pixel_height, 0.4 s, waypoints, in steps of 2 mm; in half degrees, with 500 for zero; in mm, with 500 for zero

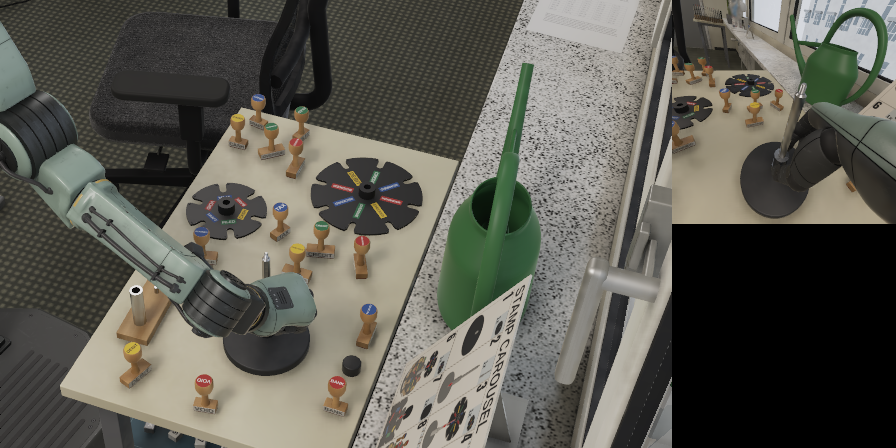R -51 1238 1057, -19 91 36, 89 0 46, 9, tips 19 36 148, 21 75 150, 8 52 86, -13 48 76. Camera 2032, 3 70 71, 100 -4 0

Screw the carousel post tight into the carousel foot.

R266315397500547500491t501509498i501492498m500500494r500501495
